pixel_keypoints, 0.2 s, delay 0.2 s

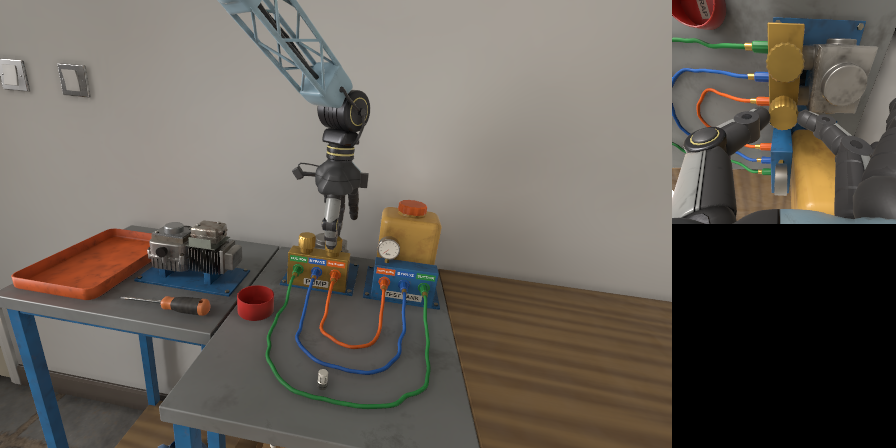R -5 25 823, -8 93 35, 18 -34 92, 32, tips 0 -29 175, 30 122 159, 0 26 177, -30 123 159. Camera 457, 8 -93 -35

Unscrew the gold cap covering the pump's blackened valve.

R501441499500519516494512483t500520494i500487509m500472490r500487510
